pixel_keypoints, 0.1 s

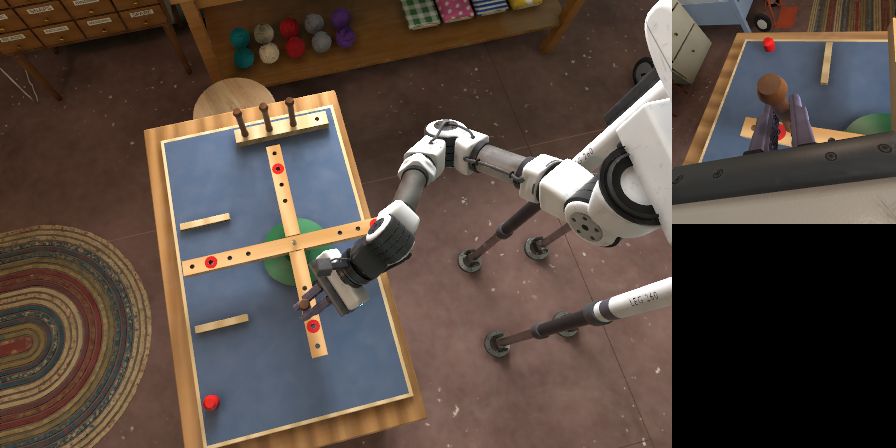R -60 162 893, -68 61 41, -55 -79 27, 13. Base. Camera 1062, 0 -32 -95

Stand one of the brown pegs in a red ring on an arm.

R512582498471642499466629495 B500500500
